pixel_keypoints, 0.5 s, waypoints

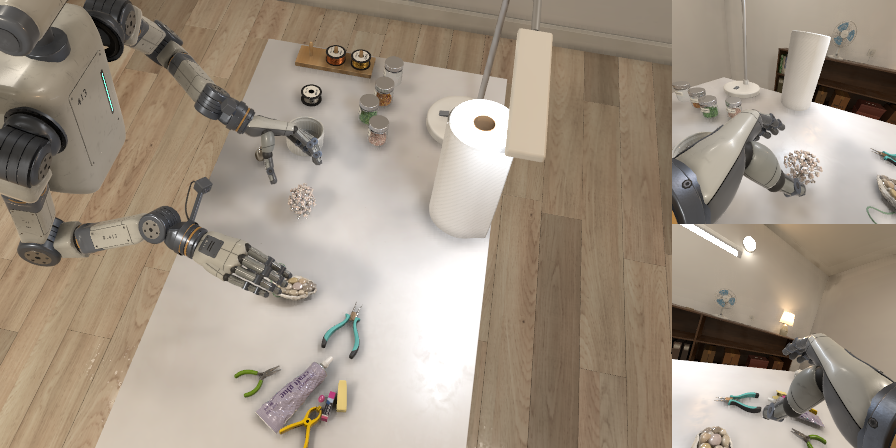R -117 91 1330, 74 52 43, 49 1 -87, 86, tips 15 -4 124, 21 97 125, 4 97 125, -12 98 122, -28 98 106. L -87 -118 1564, 38 91 16, -90 40 -15, 88, tips 15 5 125, 21 -98 125, 4 -99 125, -12 -99 122, -28 -98 106. Camera 1280, 4 -60 -80

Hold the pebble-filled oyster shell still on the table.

R379552535425550540439602557t500500500i500500500m500500500r500500500l500500500 L437336500436430500480401500t500500500i500500500m500499500r500500500l500499500
